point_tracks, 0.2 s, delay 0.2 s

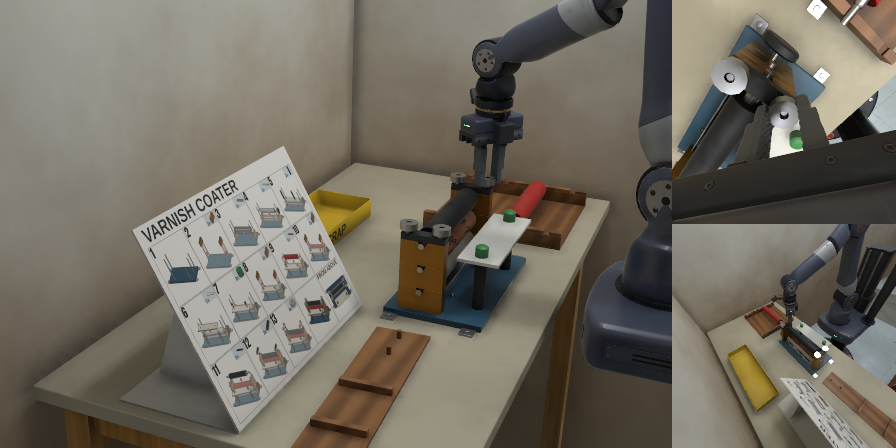R 281 -85 1711, -2 93 37, 87 -17 47, 27. Base. Camera 705, 2 -93 -37
0: (491.7, 113.7, 1.667)
1: (476.5, 178.7, 1.700)
2: (496.6, 175.0, 1.722)
base: (0.000, 0.000, 0.000)

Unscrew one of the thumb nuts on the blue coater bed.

0: (491.7, 113.5, 1.666)
1: (473.8, 179.1, 1.696)
2: (498.8, 174.1, 1.725)
